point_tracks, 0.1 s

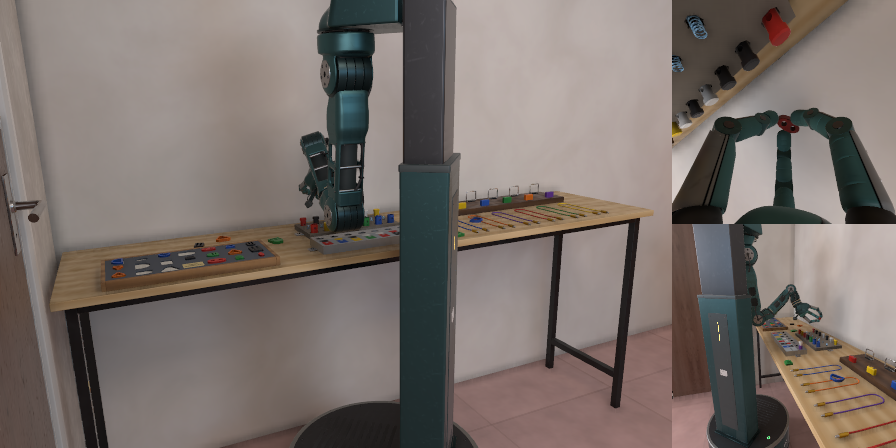R -67 -105 1731, -19 27 94, -57 -81 12, 19, tips 0 -17 152, 16 9 152, -16 9 152. Base. Camera 426, -3 -97 -24
0: (320.4, 177.5, 1.618)
1: (317.7, 195.3, 1.729)
2: (310.9, 185.7, 1.734)
3: (0.000, -0.017, 0.152)
4: (0.016, 0.009, 0.152)
5: (-0.016, 0.009, 0.152)
base: (0.000, 0.000, 0.000)

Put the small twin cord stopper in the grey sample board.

0: (304.1, 180.2, 1.607)
1: (295.3, 197.3, 1.714)
2: (291.0, 187.2, 1.717)
3: (0.000, -0.016, 0.152)
4: (0.014, 0.008, 0.151)
5: (-0.013, 0.008, 0.152)
